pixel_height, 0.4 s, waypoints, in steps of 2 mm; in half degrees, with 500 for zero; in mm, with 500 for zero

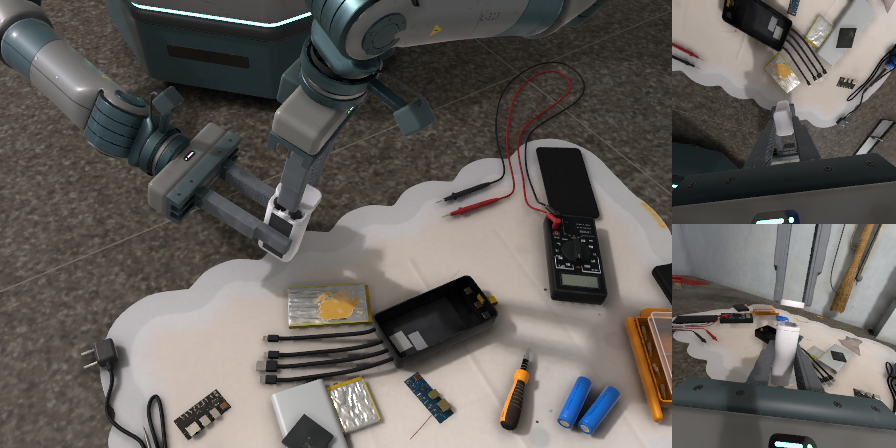R -55 624 509, 85 26 -46, -48 0 -88, 32. L -39 536 500, -23 97 12, -48 0 -88, 31. Camera 737, 0 77 64, 100 0 0

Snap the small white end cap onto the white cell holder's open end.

R289229057500500500490 L293191095500500500490
